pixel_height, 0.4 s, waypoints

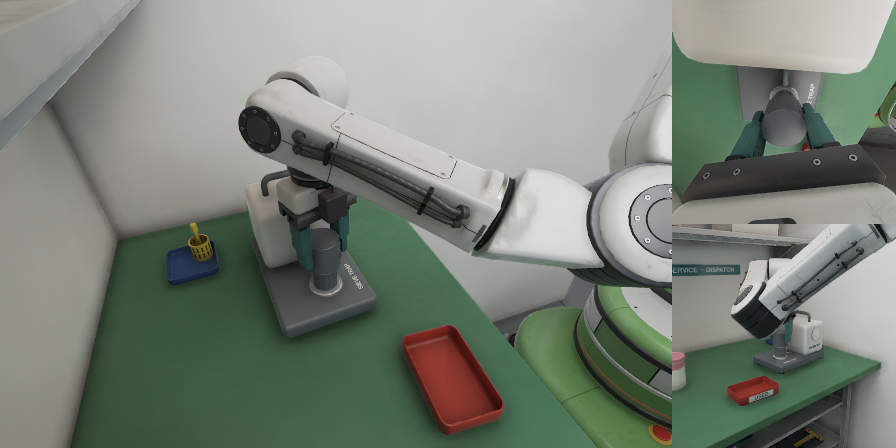R -39 359 422, 0 100 0, 80 0 60, 51. Base. Camera 466, -3 60 80, 100 5 0

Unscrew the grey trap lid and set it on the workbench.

R321248107500486500489 B500500500
